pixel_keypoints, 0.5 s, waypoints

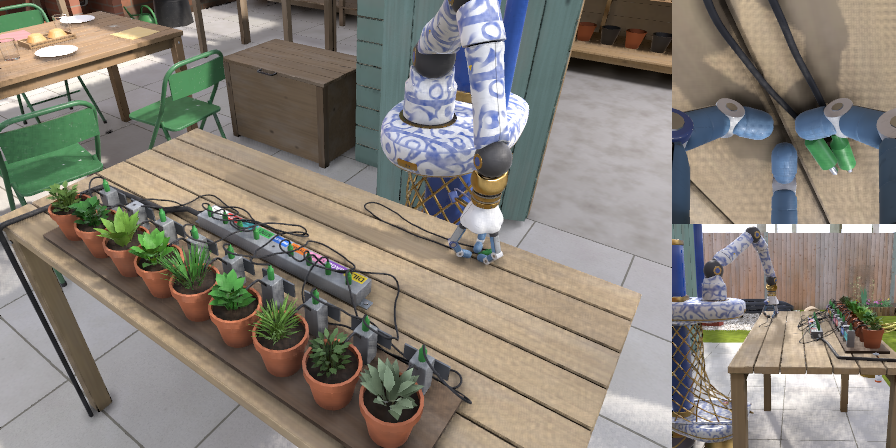R 318 74 1147, 2 81 58, 100 -4 3, 18, tips 0 -17 133, 15 9 132, -14 9 133. Base. Camera 736, -1 -81 -58

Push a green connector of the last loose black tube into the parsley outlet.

R646477497628543497647541498t500500500i502502503m500500501 B499500500
